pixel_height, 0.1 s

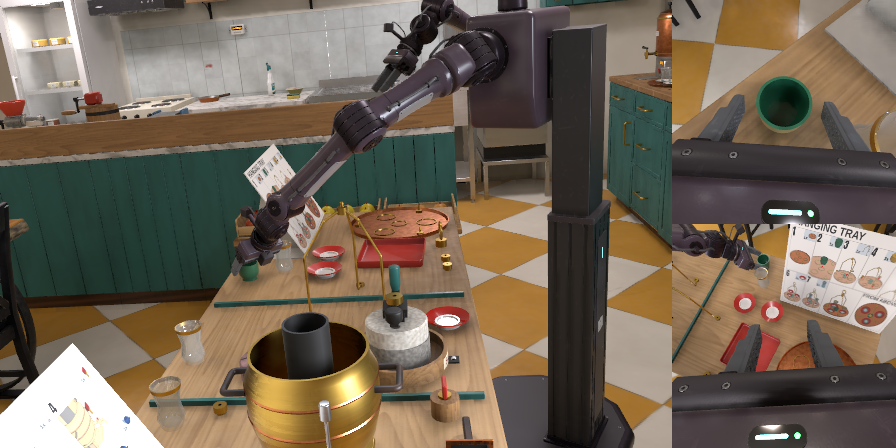R 108 201 1874, -67 71 -24, -34 0 94, 48. L -292 611 1629, -43 71 55, 78 0 62, 82. Base. Camera 651, -3 30 95, 100 10 0

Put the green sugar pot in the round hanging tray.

R379087451 L247267030500500500500 B500500500
